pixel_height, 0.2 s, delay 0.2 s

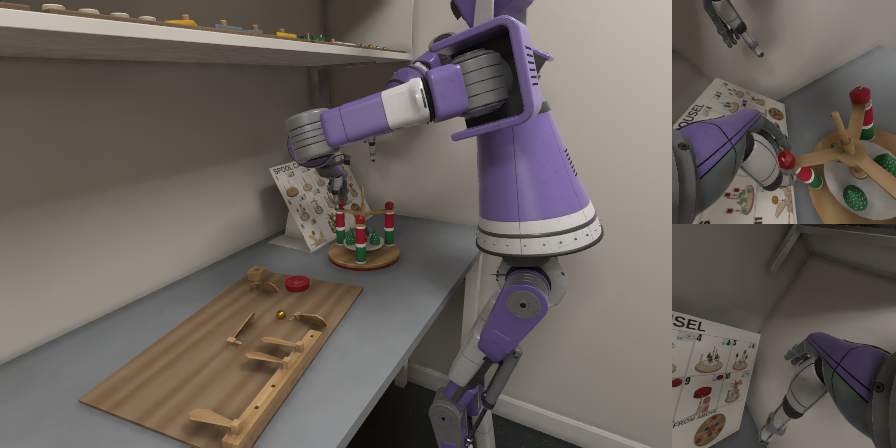R 111 209 1392, -5 91 42, -11 -42 90, 96, tips 15 -12 123, 21 106 124, 4 106 125, -13 107 122. L -4 343 1178, 1 100 2, -33 2 -95, 29, tips 15 -26 124, 24 -69 125, 6 -69 125, -10 -43 56. Base. Camera 501, -1 33 94, 100 4 0

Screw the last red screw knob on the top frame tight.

R369148291t500500500i500500500r500500500 L338202158500432497501t500500500i499501500r500502507 B500500500
